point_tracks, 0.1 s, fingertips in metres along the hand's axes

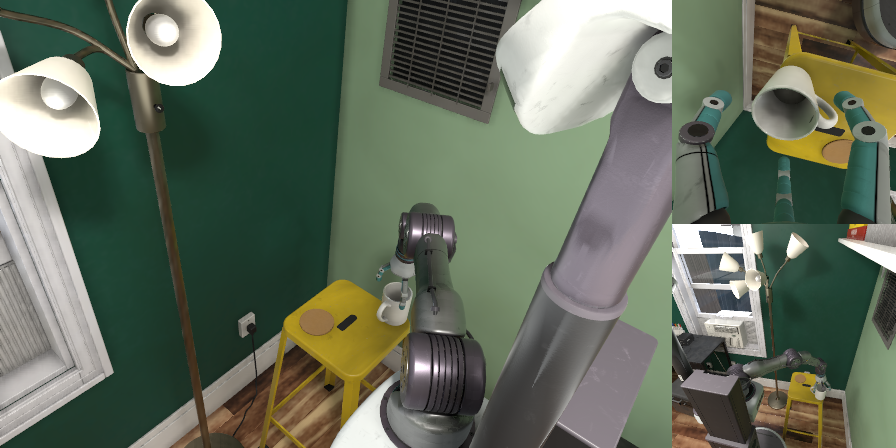R 170 168 1291, -5 71 70, -86 33 -39, 108, tips 0 -62 124, 52 30 125, -52 30 125. Camera 1653, 6 -81 -59
0: (405.6, 256.2, 1.206)
1: (417.6, 277.0, 1.316)
2: (379.0, 295.1, 1.266)
3 thumb: (0.000, -0.062, 0.124)
4 index: (0.052, 0.030, 0.125)
5 middle: (-0.052, 0.030, 0.125)

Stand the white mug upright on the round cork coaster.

0: (403.4, 266.9, 1.231)
1: (415.2, 286.3, 1.340)
2: (377.6, 304.3, 1.291)
3 thumb: (0.000, -0.060, 0.123)
4 index: (0.051, 0.030, 0.124)
5 middle: (-0.051, 0.030, 0.124)
